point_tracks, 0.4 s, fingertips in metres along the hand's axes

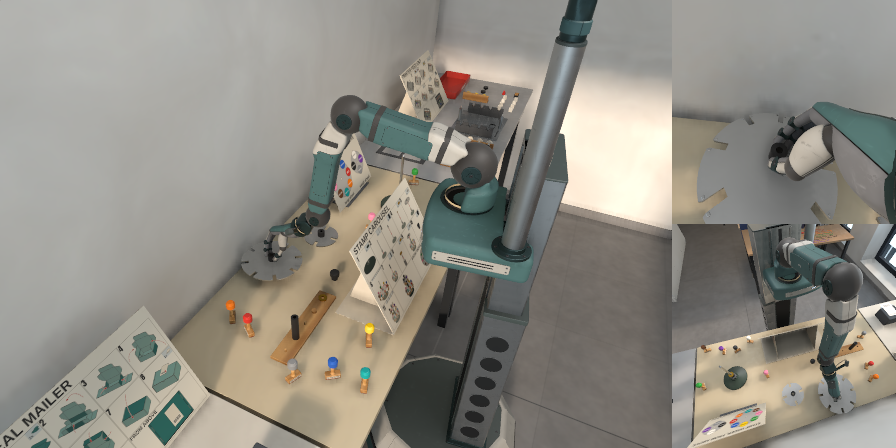R -210 102 1639, -35 88 31, -64 -47 61, 19, tips 15 29 124, 24 62 126, 6 64 125. Base. Camera 1139, 1 -79 -61
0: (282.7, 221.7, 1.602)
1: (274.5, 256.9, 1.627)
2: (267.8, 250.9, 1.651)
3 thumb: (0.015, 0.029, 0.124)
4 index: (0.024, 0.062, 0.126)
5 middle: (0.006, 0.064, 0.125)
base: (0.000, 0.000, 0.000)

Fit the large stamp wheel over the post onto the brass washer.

0: (305.0, 193.0, 1.590)
1: (293.2, 226.8, 1.624)
2: (289.8, 223.0, 1.640)
3 thumb: (0.018, 0.054, 0.116)
4 index: (0.022, 0.049, 0.121)
5 middle: (0.006, 0.053, 0.121)
